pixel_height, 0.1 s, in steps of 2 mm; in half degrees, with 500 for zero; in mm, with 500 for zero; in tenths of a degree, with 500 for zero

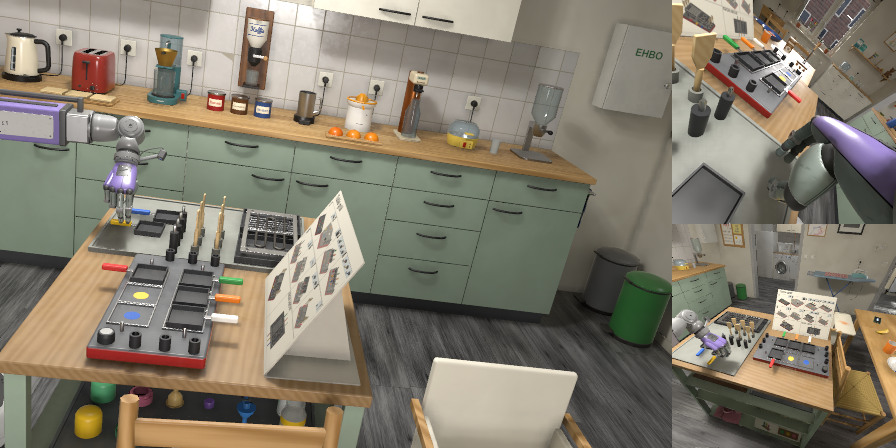R -450 644 1571, 3 100 -2, 10 -2 -99, 29, tips 15 26 122, 24 69 123, 6 69 123, -9 31 78, -19 32 70. Base. Camera 1580, 6 34 94, 99 -17 0

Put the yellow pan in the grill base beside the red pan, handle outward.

R126210465502502502501i500500500r500500500l500500500 B500500500
